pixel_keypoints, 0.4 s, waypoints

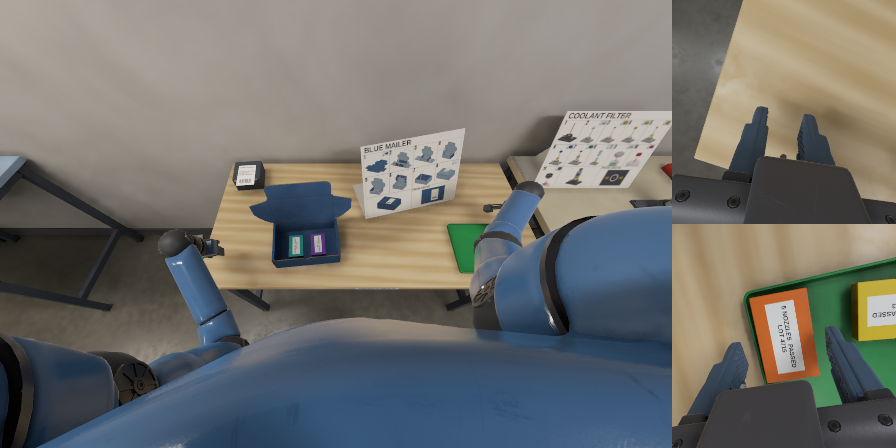R 673 10 888, 31 48 82, -3 87 -50, 74. L -431 103 803, -6 23 97, 98 -17 10, 30. Base. Head -10 60. Camera 826, 0 -50 -87

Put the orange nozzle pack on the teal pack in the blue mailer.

R676482521662490518670521519 L362535500 B500500500 E501500
